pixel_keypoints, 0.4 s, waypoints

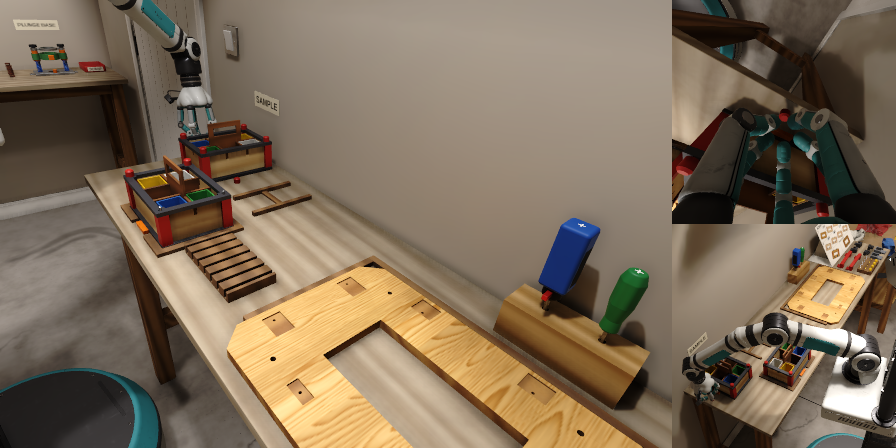R -432 -282 1257, 7 93 36, 96 -16 23, 25, tips 0 -21 147, 20 -7 146, 12 17 146, -12 17 146, -19 -7 147. Base. Camera 484, 7 -86 -51

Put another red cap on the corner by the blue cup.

R361332512363389514374388512t500500500i500500499m500501499r500500500l499500500
